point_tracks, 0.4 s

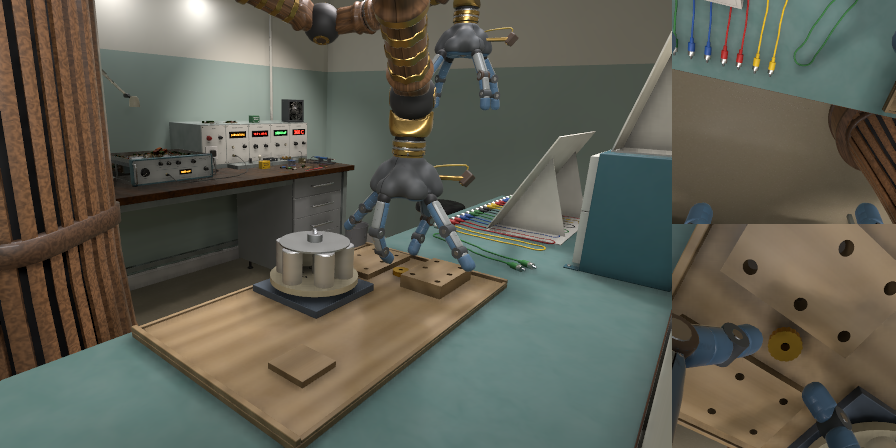R 124 51 850, -3 96 27, -75 15 -64, 51, tips 0 -36 179, 144 0 159, 0 35 179, -146 0 158. L 303 -302 1108, -3 96 26, 31 26 -91, 195, tips 0 110 179, 110 0 179, 0 -110 179, -110 0 179. Camera 330, 3 -96 -26
0: (404.8, 187.7, 0.818)
1: (412.1, 246.1, 0.873)
2: (387.6, 253.3, 0.827)
3: (0.000, -0.036, 0.179)
4: (0.144, 0.000, 0.159)
5: (0.000, 0.035, 0.179)
6: (-0.146, 0.000, 0.158)
10: (461.8, 50.0, 1.076)
11: (483.4, 102.0, 1.010)
12: (434.5, 101.1, 1.207)
13: (0.000, 0.110, 0.179)
14: (0.110, 0.000, 0.179)
15: (0.000, -0.110, 0.179)
16: (-0.110, 0.000, 0.179)

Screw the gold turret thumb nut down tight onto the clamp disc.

0: (405.3, 203.1, 0.824)
1: (411.1, 260.6, 0.877)
2: (389.8, 267.5, 0.836)
3: (0.000, -0.032, 0.179)
4: (0.146, 0.000, 0.158)
5: (0.000, 0.031, 0.179)
6: (-0.145, 0.000, 0.158)
10: (461.9, 50.0, 1.076)
11: (483.5, 102.0, 1.010)
12: (434.5, 101.1, 1.206)
